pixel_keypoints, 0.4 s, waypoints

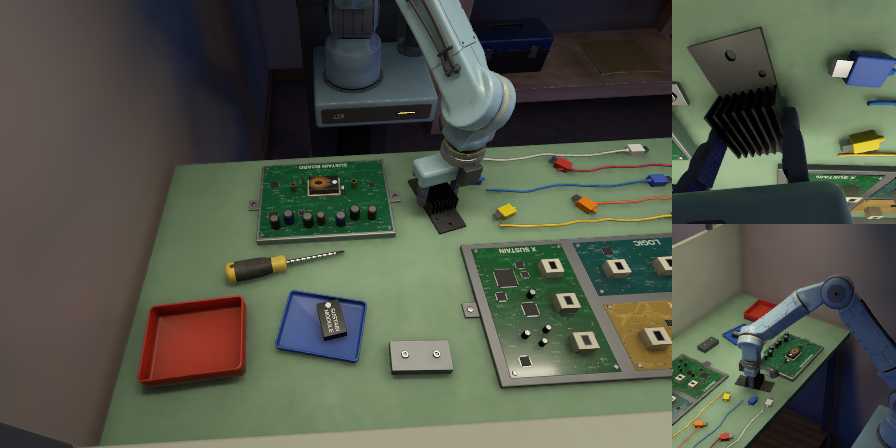R 208 -59 727, 3 61 79, 95 -26 17, 51. Camera 570, -3 -61 -79

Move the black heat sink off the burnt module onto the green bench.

R628374500591459498633442502
